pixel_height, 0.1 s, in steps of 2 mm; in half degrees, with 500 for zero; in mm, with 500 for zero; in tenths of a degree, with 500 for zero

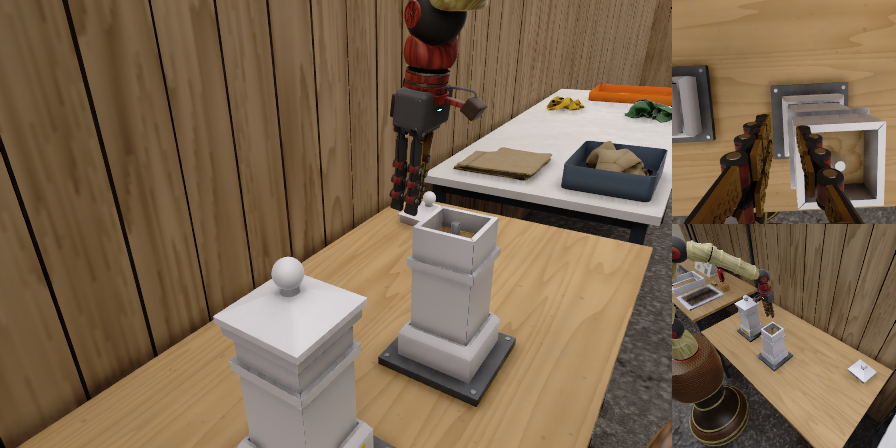R 108 300 740, -10 99 8, 60 -1 80, 24. Base. Camera 1388, -2 42 91, 100 5 0

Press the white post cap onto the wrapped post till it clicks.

R382195542500502500500 B500500500
